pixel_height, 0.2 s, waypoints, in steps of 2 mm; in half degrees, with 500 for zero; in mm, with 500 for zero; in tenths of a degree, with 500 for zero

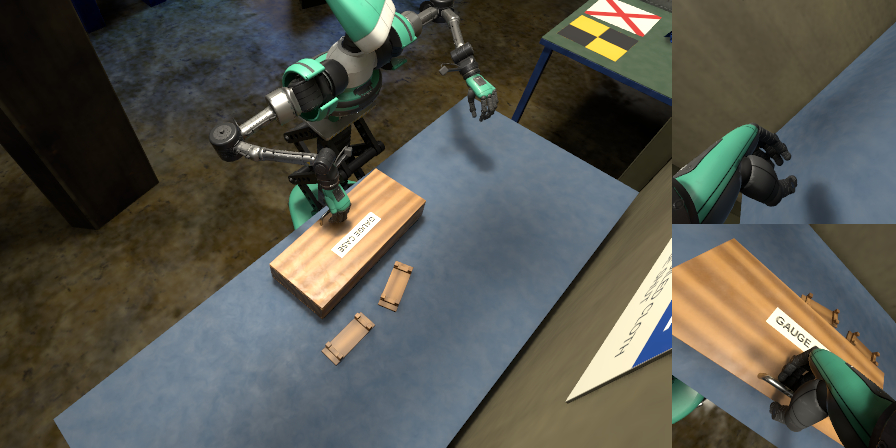R 14 1142 850, -28 93 24, 70 37 -61, 31, tips 16 25 124, 21 71 126, 4 71 126, -13 69 122, -28 71 110. L 528 1035 1190, 17 94 -30, -49 35 80, 23, tips 15 -28 124, 21 -66 125, 4 -66 125, -13 -66 122, -28 -68 109. Base. Camera 2069, 2 82 57, 100 -2 0

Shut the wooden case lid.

R333207467500500500503t500500500i500507502m500499499r500500500l500500500 L478115517500500500499t500500500i500500500m500500500r500499500l499500501 B500500500
